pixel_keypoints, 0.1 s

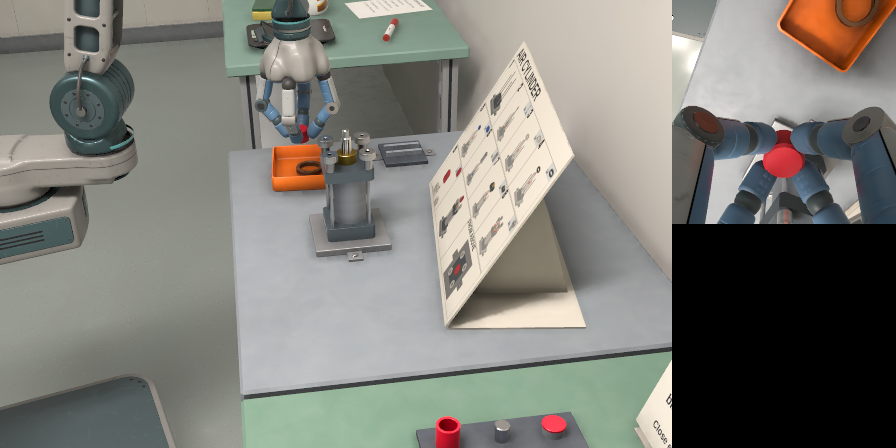R -60 -155 1482, 5 86 51, 98 5 -17, 23, tips 0 -21 155, 20 0 155, 0 21 155, -21 0 155. Base. Camera 767, -4 -86 -51

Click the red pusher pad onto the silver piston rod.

R469220471465328471481329473t500526484i459500467m500459468r541500469 B500500500
